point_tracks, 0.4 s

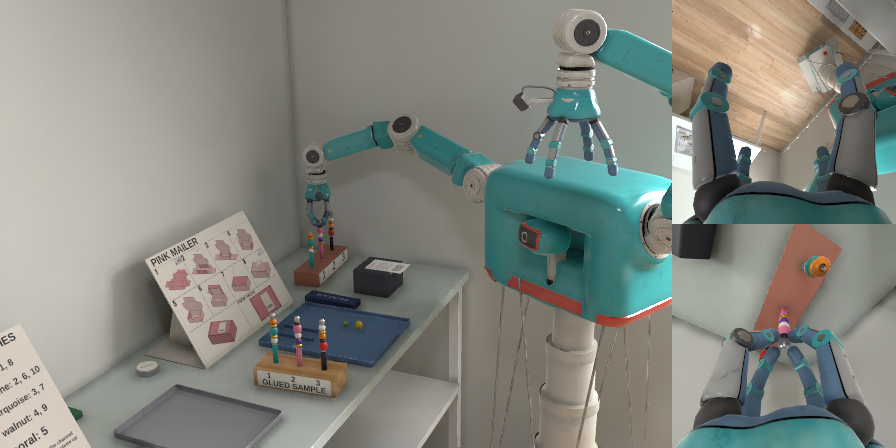R -51 -9 2351, 5 95 32, -75 -17 64, 17, tips 0 -16 123, 15 0 123, 0 15 123, -16 0 123. L 390 -102 1263, 3 95 31, -75 -18 64, 126, tips 0 73 123, 73 0 123, 0 -73 123, -73 0 123. Base. Camera 1713, -4 -95 -31
0: (316.4, 182.9, 2.313)
1: (323.0, 221.2, 2.339)
2: (314.2, 219.2, 2.363)
3: (0.000, -0.016, 0.123)
4: (0.015, 0.000, 0.123)
5: (0.000, 0.015, 0.123)
6: (-0.016, 0.000, 0.123)
10: (573.8, 89.8, 1.226)
11: (529.1, 156.5, 1.310)
12: (611.9, 168.1, 1.216)
13: (0.000, 0.073, 0.123)
14: (0.073, 0.000, 0.123)
15: (0.000, -0.073, 0.123)
16: (-0.073, 0.000, 0.123)
base: (0.000, 0.000, 0.000)

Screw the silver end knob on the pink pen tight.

0: (316.4, 182.8, 2.313)
1: (321.5, 220.9, 2.342)
2: (315.8, 219.3, 2.360)
3: (0.000, -0.012, 0.123)
4: (0.009, 0.000, 0.123)
5: (0.000, 0.009, 0.123)
6: (-0.008, 0.000, 0.123)
10: (573.9, 89.9, 1.225)
11: (529.2, 156.6, 1.309)
12: (612.1, 168.2, 1.216)
